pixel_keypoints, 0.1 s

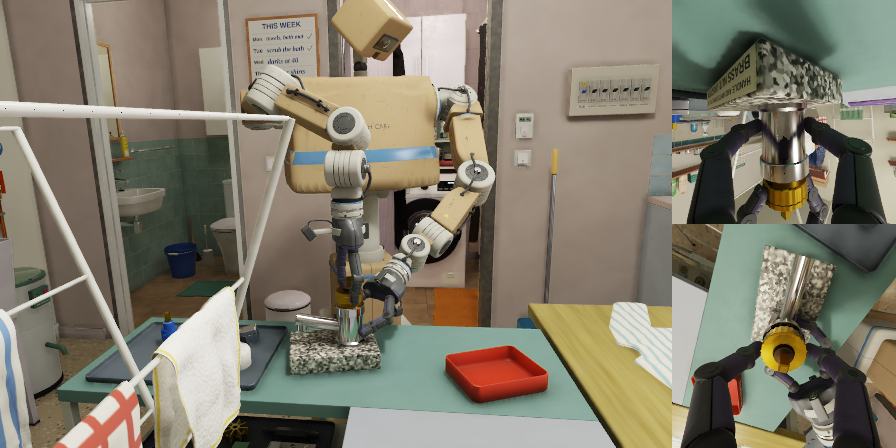R 25 130 890, 3 98 21, -28 -19 94, 43, tips 0 -30 145, 0 30 146. L 35 201 911, -59 58 -57, 75 12 -65, 44, tips 0 29 146, 0 -31 146. Base. Camera 448, -3 -98 -21

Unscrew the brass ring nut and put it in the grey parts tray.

R510506500522602514503594485t500532487i500454477 L549594502526659508507649497t500468486i500547477 B500500500
